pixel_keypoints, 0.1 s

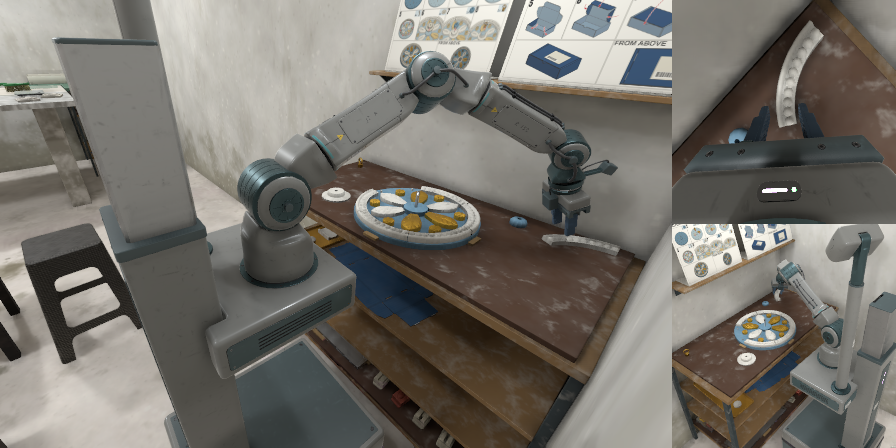R 590 2 823, 36 74 57, 5 59 -81, 41. Base. Camera 458, 2 -87 -49

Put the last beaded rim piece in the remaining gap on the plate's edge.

R731437510721488501736507498 B500500500
